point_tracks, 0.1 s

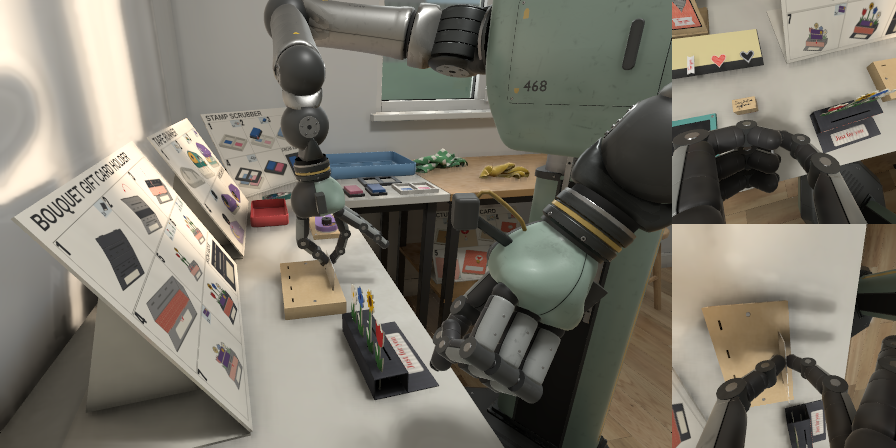R -16 57 691, 14 92 37, 97 -20 12, 0, tips 0 -7 145, 23 102 129, 0 9 147, -23 102 129. L 102 121 349, -57 75 34, 10 -35 93, 0, tips 0 0 145, 23 -11 108, 0 -12 108, -23 -11 108. Base. Camera 355, -1 -94 -35
0: (315.5, 191.7, 0.647)
1: (320.8, 255.6, 0.689)
2: (331.6, 253.3, 0.692)
3: (0.000, -0.007, 0.145)
4: (0.023, 0.102, 0.129)
5: (0.000, 0.009, 0.147)
6: (-0.023, 0.102, 0.129)
10: (544.6, 261.5, 0.309)
11: (443.7, 347.5, 0.359)
12: (447.4, 362.1, 0.340)
13: (0.000, 0.000, 0.145)
14: (0.023, -0.011, 0.108)
15: (0.000, -0.012, 0.108)
16: (-0.023, -0.011, 0.108)
base: (0.000, 0.000, 0.000)

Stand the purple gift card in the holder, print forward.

0: (315.3, 188.5, 0.645)
1: (320.6, 252.7, 0.688)
2: (331.6, 250.4, 0.690)
3: (0.000, 0.001, 0.141)
4: (0.023, 0.097, 0.134)
5: (0.000, -0.004, 0.140)
6: (-0.023, 0.097, 0.134)
10: (542.6, 264.3, 0.316)
11: (443.1, 347.6, 0.366)
12: (446.7, 361.9, 0.347)
14: (0.023, -0.011, 0.109)
15: (0.000, -0.011, 0.108)
16: (-0.023, -0.011, 0.109)
